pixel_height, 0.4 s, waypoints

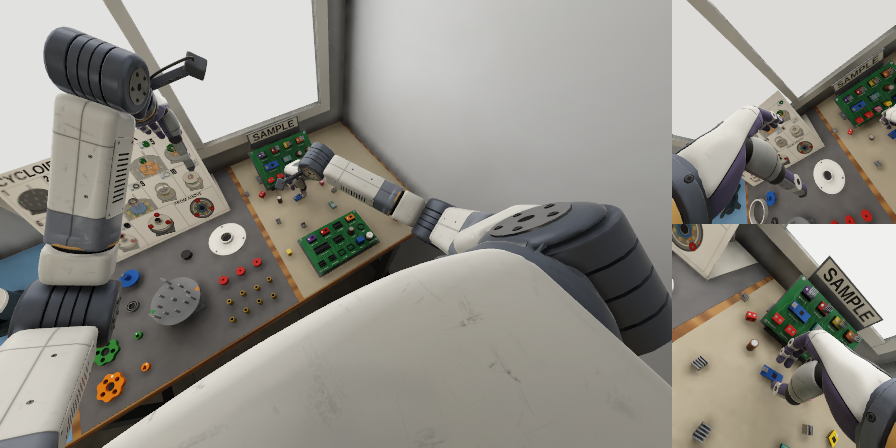R -122 643 518, 0 100 0, -63 1 77, 29, tips 15 25 124, 24 68 126, 6 69 125, -10 40 66, -21 39 60. L -313 354 396, 0 100 0, 53 0 -85, 96, tips 15 12 123, 21 -106 124, 4 -106 125, -13 -107 122, -28 -104 102. Base. Camera 690, 0 86 52, 100 0 0

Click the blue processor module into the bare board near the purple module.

R298191033500501501499t500500500i500499499m500500500r500500499l500500500 L180146335
